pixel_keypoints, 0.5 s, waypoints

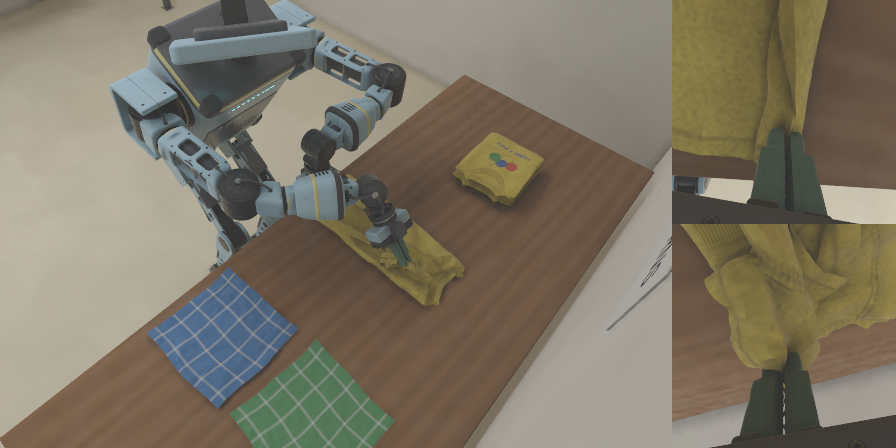R 176 91 1251, 44 82 35, 72 -56 40, 4. L -65 -54 1410, -10 71 70, -68 46 -56, 2. Base. Camera 1903, 4 -61 -79

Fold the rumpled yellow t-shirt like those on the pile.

R532506464549571464557559467 L473426487468477489471474486 B500500500
